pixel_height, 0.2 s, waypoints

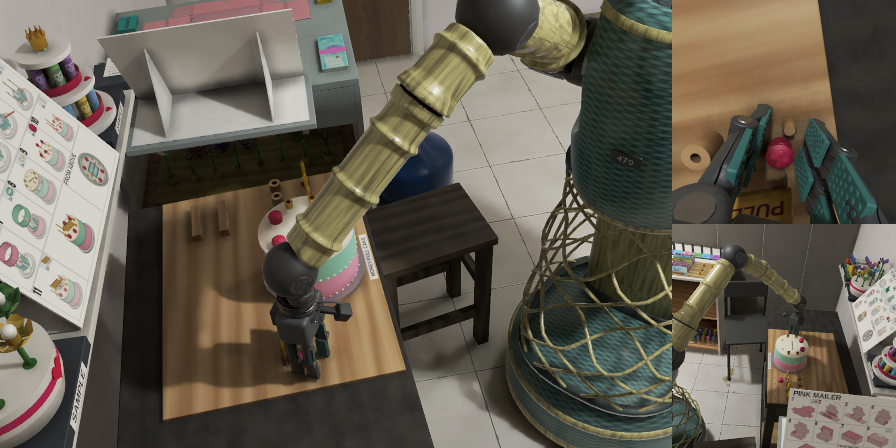R -165 1075 785, 0 100 0, -34 0 -94, 35. Camera 1104, -8 69 72, 99 11 0

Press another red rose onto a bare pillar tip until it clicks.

R309356030
